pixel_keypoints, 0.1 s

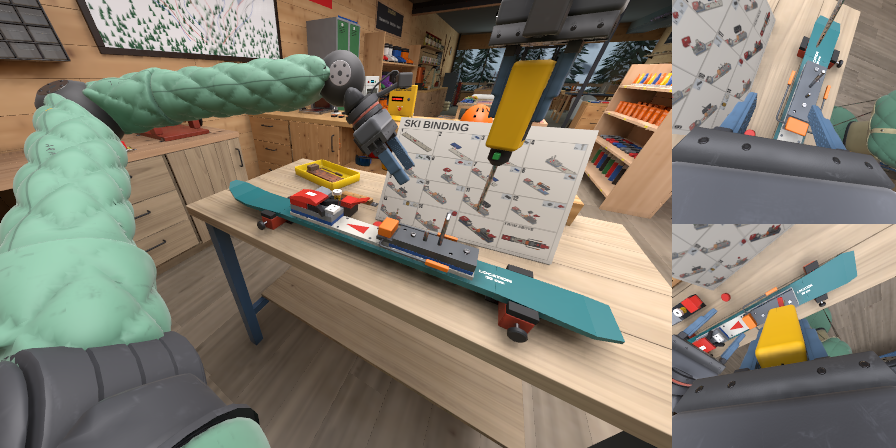R 255 -160 315, 0 84 55, 69 39 -61, 42. L 141 -111 458, 63 74 22, -37 54 -75, 72. Base. Camera 1222, 0 -84 -55

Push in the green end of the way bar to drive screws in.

R710143502646319476688322529 L521340580541427617550406588 B500500500
